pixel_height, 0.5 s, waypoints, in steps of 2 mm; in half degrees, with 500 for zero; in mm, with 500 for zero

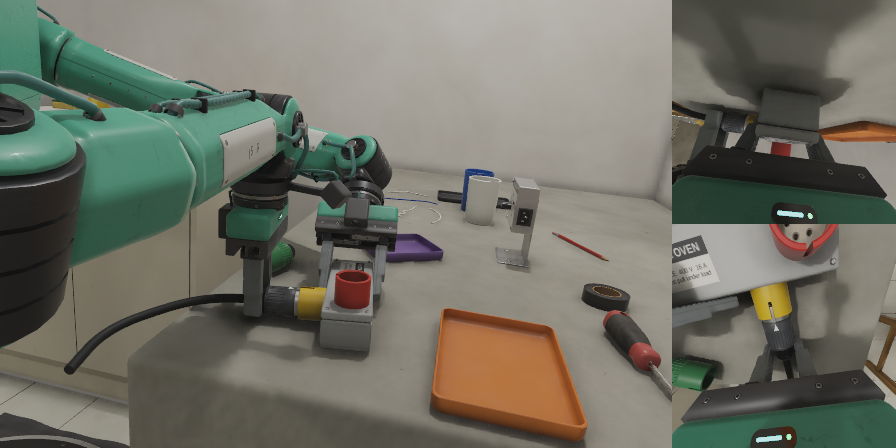R -74 264 575, 1 100 1, -10 1 -99, 30. L 40 258 615, -6 65 -76, 99 -3 -11, 57. Camera 1106, 2 27 96, 100 -8 0

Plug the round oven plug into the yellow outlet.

R265298421500502497471 L342288424500507502488
